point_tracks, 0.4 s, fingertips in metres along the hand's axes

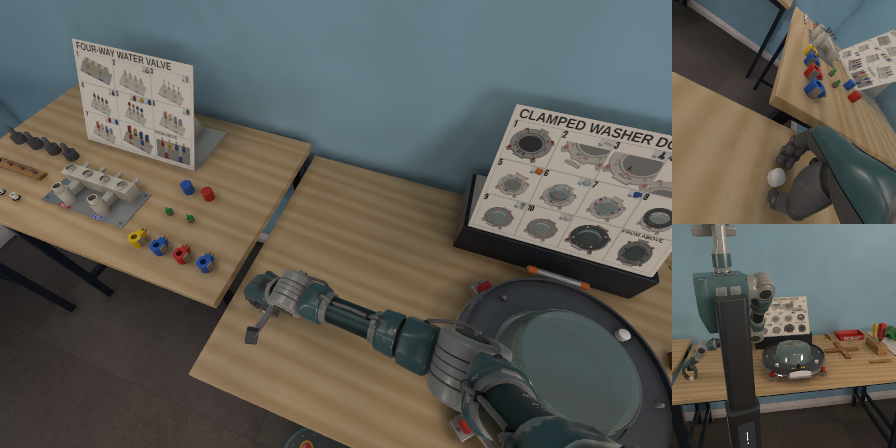R -171 205 816, 3 57 82, -82 -46 35, 33, tips 15 23 125, 23 70 126, 7 71 125, -10 40 66, -21 39 59. Base. Camera 1608, 0 -57 -82
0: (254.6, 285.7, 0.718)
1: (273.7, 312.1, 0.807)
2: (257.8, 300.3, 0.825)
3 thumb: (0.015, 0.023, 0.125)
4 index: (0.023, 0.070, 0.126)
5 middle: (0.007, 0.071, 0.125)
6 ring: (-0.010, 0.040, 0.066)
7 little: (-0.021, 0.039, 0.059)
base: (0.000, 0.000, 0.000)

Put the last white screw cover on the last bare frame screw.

0: (255.0, 286.5, 0.722)
1: (271.4, 310.7, 0.814)
2: (260.4, 302.6, 0.826)
3 thumb: (0.015, 0.031, 0.125)
4 index: (0.023, 0.059, 0.126)
5 middle: (0.007, 0.063, 0.125)
6 ring: (-0.010, 0.040, 0.065)
7 little: (-0.021, 0.040, 0.058)
